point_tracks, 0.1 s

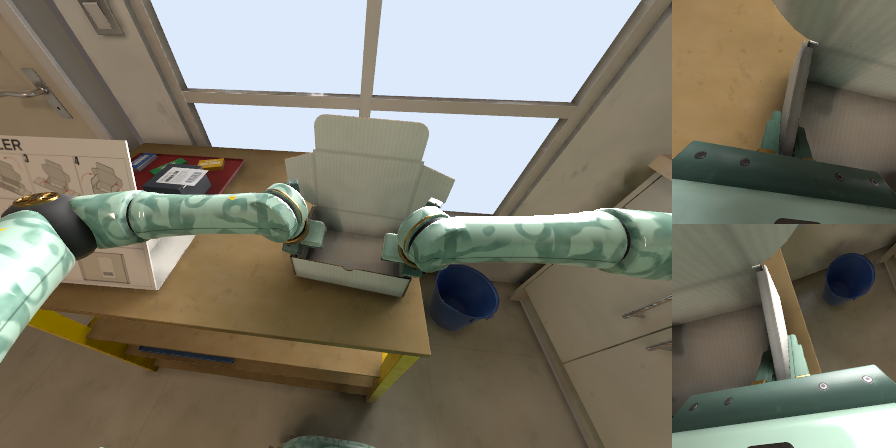R 154 79 517, 10 28 96, 98 16 -14, 13. L -70 43 553, 10 29 95, 98 16 -15, 11. Base. Camera 1251, 0 -69 -72
0: (415.0, 248.8, 0.402)
1: (395.0, 256.4, 0.519)
2: (409.7, 259.0, 0.515)
10: (292.7, 227.4, 0.439)
11: (312.5, 241.8, 0.551)
12: (300.2, 239.6, 0.555)
base: (0.000, 0.000, 0.000)

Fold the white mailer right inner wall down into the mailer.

0: (414.5, 247.7, 0.402)
1: (395.8, 254.2, 0.520)
2: (408.6, 256.5, 0.515)
10: (292.9, 226.9, 0.437)
11: (313.5, 239.9, 0.550)
12: (300.0, 237.4, 0.555)
